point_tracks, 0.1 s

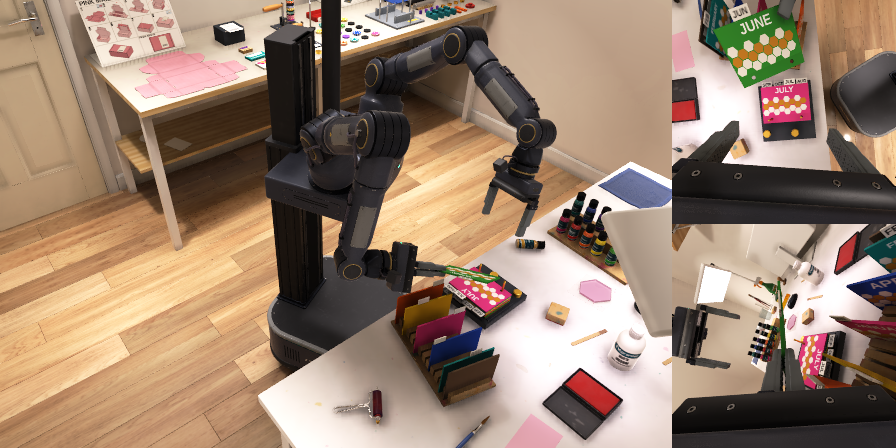R 247 111 1265, 97 11 23, -14 98 13, 3. L 412 -9 1308, -22 89 40, -45 -46 77, 110. Base. Camera 1826, 0 -77 -64
0: (391.2, 265.0, 1.237)
1: (439.5, 264.8, 1.263)
2: (438.0, 274.2, 1.266)
10: (519.4, 174.1, 1.260)
11: (484.6, 207.9, 1.358)
12: (521.0, 231.6, 1.258)
base: (0.000, 0.000, 0.000)

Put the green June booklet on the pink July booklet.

0: (402.0, 257.1, 1.299)
1: (450.2, 259.4, 1.308)
2: (448.3, 266.7, 1.315)
10: (519.5, 174.1, 1.260)
11: (484.6, 207.9, 1.358)
12: (521.1, 231.6, 1.257)
